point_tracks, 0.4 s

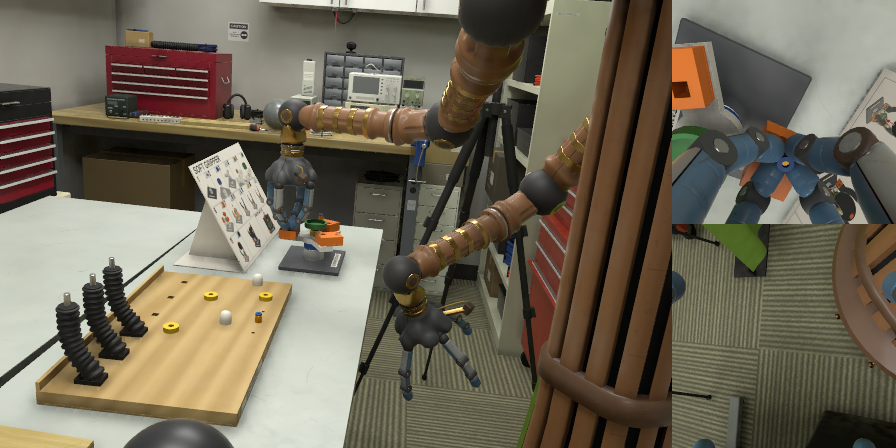R 241 322 1425, 36 76 54, -70 60 -38, 195, tips 0 -110 179, 109 0 179, 0 109 179, -109 0 179. L -125 -4 1601, -7 96 28, -46 22 -86, 8, tips 0 14 178, 13 0 178, 0 -13 177, -15 1 178. Base. Camera 1311, 7 -96 -28
0: (422.4, 325.5, 1.361)
1: (465.1, 329.0, 1.467)
2: (407.1, 392.1, 1.384)
3: (0.000, -0.110, 0.179)
4: (0.109, 0.000, 0.179)
5: (0.000, 0.109, 0.179)
6: (-0.109, 0.000, 0.179)
10: (290.0, 177.1, 1.567)
11: (285.1, 222.6, 1.589)
12: (290.5, 220.3, 1.612)
13: (0.000, 0.014, 0.178)
14: (0.013, 0.000, 0.178)
15: (0.000, -0.013, 0.177)
16: (-0.015, 0.001, 0.178)
base: (0.000, 0.000, 0.000)

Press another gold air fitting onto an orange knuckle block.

0: (422.1, 325.5, 1.362)
1: (464.8, 329.0, 1.467)
2: (407.0, 392.0, 1.385)
10: (289.9, 180.6, 1.570)
11: (285.9, 225.6, 1.595)
12: (289.8, 223.9, 1.612)
13: (0.000, 0.002, 0.171)
14: (-0.005, 0.000, 0.167)
15: (0.000, 0.004, 0.167)
16: (0.002, 0.000, 0.168)
